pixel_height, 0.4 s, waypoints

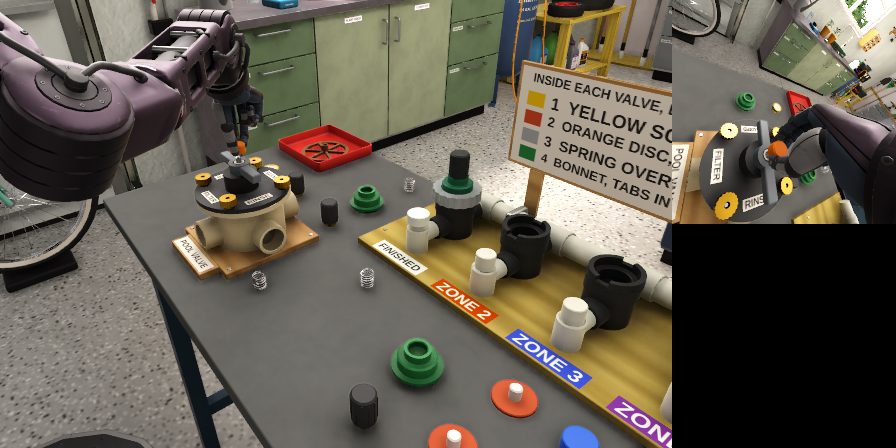R -167 299 723, 0 100 0, 4 0 100, 17, tips 13 24 104, 20 53 105, 5 54 105, -8 35 47, -18 35 43. Base. Camera 471, -2 53 85, 100 5 0

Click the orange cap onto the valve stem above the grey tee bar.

R236149163500500500485t501512497i499494498m500494498r500500500l500500500 B500500500
